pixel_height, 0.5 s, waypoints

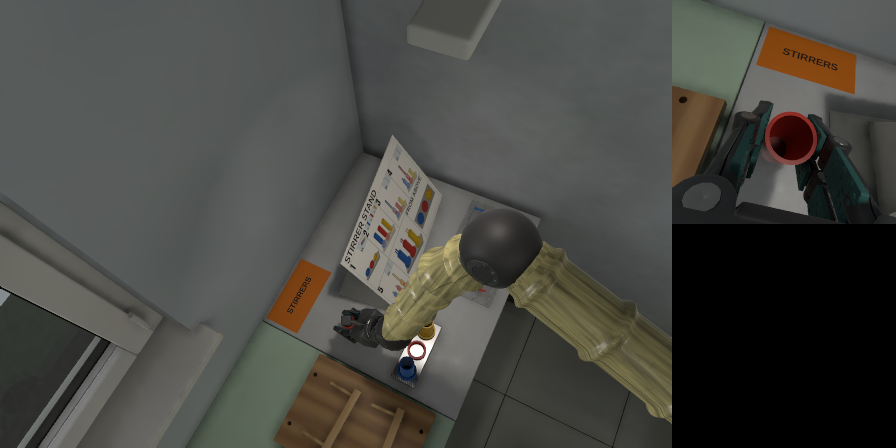R -150 1364 398, -54 78 31, 49 -1 87, 35. Base. Camera 1467, -12 88 45, 99 13 0

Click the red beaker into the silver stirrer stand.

R348323107500500499490 B500500500
